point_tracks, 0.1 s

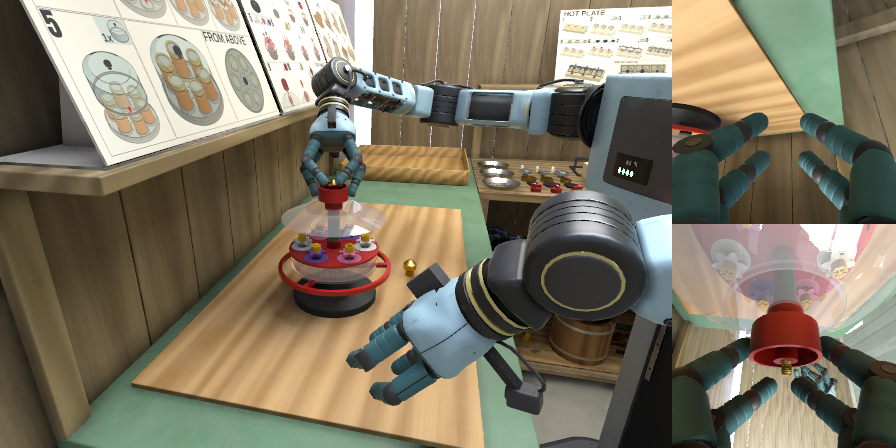R -7 -68 710, -1 94 -35, 100 0 -4, 48, tips 18 -31 131, 19 33 131, -19 14 127, -19 -14 127. L 46 140 417, -53 55 64, -60 30 -75, 24, tips 18 20 131, 19 -20 131, -19 -20 131, -19 21 131. Base. Camera 427, -1 -93 -36
0: (332.1, 124.7, 0.752)
1: (311.5, 183.8, 0.711)
2: (350.7, 183.7, 0.709)
3: (0.018, -0.031, 0.131)
4: (0.019, 0.033, 0.131)
5: (-0.019, 0.014, 0.127)
6: (-0.019, -0.014, 0.127)
10: (467.6, 312.6, 0.340)
11: (368.1, 372.9, 0.401)
12: (390.8, 349.0, 0.434)
13: (0.018, 0.020, 0.131)
14: (0.019, -0.020, 0.131)
15: (-0.019, -0.020, 0.131)
16: (-0.019, 0.021, 0.131)
base: (0.000, 0.000, 0.000)

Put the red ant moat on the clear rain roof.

0: (332.3, 125.1, 0.752)
1: (312.2, 184.3, 0.711)
2: (350.4, 184.1, 0.709)
3: (0.018, -0.032, 0.131)
4: (0.019, 0.034, 0.131)
5: (-0.019, 0.015, 0.127)
6: (-0.019, -0.015, 0.127)
10: (467.5, 313.0, 0.340)
11: (368.0, 373.2, 0.401)
12: (390.6, 349.4, 0.434)
